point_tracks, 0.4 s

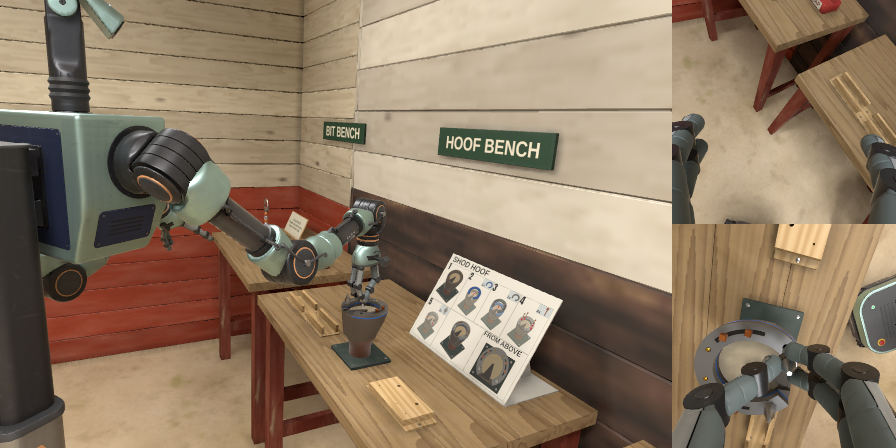R 78 196 1238, -4 98 22, -75 11 -65, 2, tips 0 -10 145, 12 9 147, -12 9 147. L -473 54 1444, 29 61 74, 96 -15 -25, 126, tips 0 75 145, 12 -74 147, -12 -74 147. Base. Camera 675, 4 -97 -22
0: (365.7, 252.4, 1.212)
1: (366.1, 293.4, 1.245)
2: (360.4, 295.1, 1.231)
3: (0.000, -0.010, 0.145)
4: (0.012, 0.009, 0.147)
5: (-0.012, 0.009, 0.147)
10: (166.6, 216.7, 1.355)
11: (207.9, 236.6, 1.425)
12: (168.2, 243.2, 1.462)
13: (0.000, 0.075, 0.145)
14: (0.012, -0.074, 0.147)
15: (-0.012, -0.074, 0.147)
base: (0.000, 0.000, 0.000)

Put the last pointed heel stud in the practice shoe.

0: (364.9, 252.4, 1.216)
1: (364.8, 293.3, 1.249)
2: (359.6, 294.9, 1.236)
3: (0.000, 0.007, 0.137)
4: (0.012, -0.004, 0.141)
5: (-0.012, -0.005, 0.141)
10: (166.6, 216.6, 1.355)
11: (207.9, 236.5, 1.425)
12: (168.2, 243.1, 1.461)
13: (0.000, 0.074, 0.146)
14: (0.012, -0.073, 0.146)
15: (-0.012, -0.073, 0.147)
